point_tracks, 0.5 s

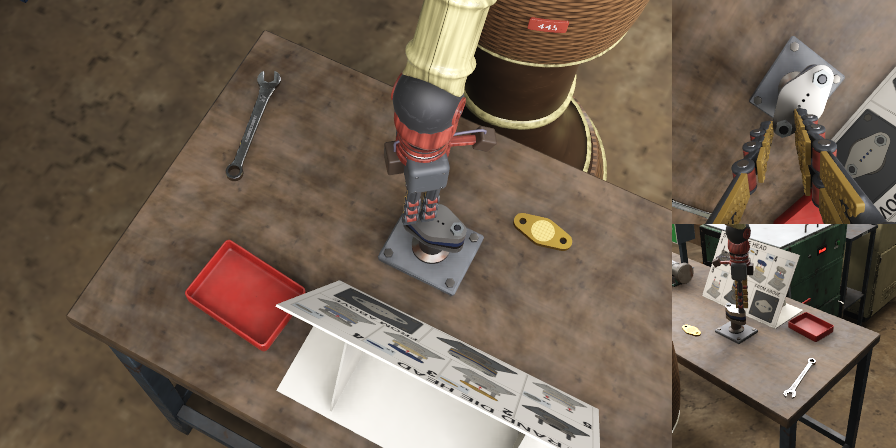R 114 -31 1356, 2 41 91, 16 90 -41, 24. Camera 1356, -2 -42 -91
0: (419.7, 161.6, 1.247)
1: (411.9, 187.7, 1.365)
2: (418.1, 215.3, 1.347)

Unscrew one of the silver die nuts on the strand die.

0: (419.5, 161.4, 1.247)
1: (427.2, 193.4, 1.361)
2: (401.8, 209.1, 1.352)
